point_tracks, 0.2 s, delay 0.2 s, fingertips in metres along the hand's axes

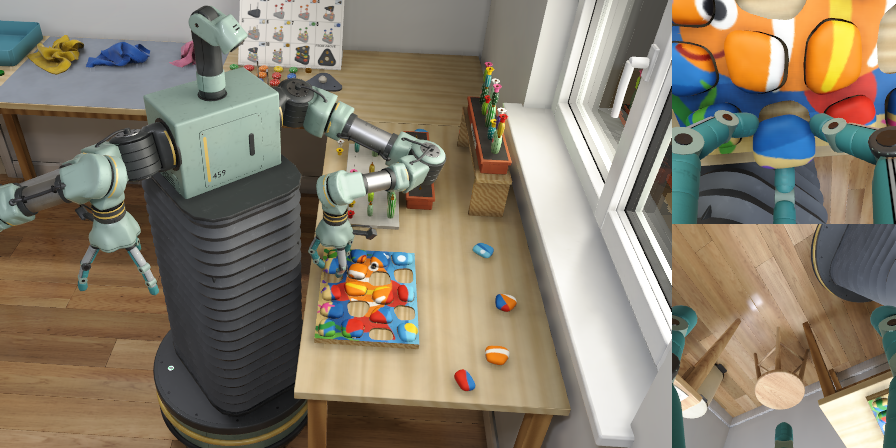R -430 99 1323, -2 78 63, 89 -27 36, 142, tips 0 -82 147, 71 41 147, -71 41 147. L -4 103 1657, -2 78 63, 36 59 -72, 46, tips 0 31 146, 27 -15 146, -26 -14 146. Base. Camera 1181, 2 -78 -63
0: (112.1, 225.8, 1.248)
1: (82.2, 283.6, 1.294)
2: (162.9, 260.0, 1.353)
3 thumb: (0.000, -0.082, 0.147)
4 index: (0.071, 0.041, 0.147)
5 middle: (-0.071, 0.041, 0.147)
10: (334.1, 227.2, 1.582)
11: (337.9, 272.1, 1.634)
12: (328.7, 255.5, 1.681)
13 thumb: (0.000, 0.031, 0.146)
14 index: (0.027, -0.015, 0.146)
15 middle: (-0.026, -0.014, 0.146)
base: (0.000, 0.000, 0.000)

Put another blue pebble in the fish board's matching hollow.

0: (112.1, 225.6, 1.248)
1: (82.2, 283.4, 1.294)
2: (162.9, 259.9, 1.353)
10: (334.3, 230.8, 1.589)
11: (336.5, 273.5, 1.646)
12: (329.6, 260.5, 1.683)
13 thumb: (0.000, 0.024, 0.144)
14 index: (0.016, -0.009, 0.142)
15 middle: (-0.016, -0.009, 0.142)
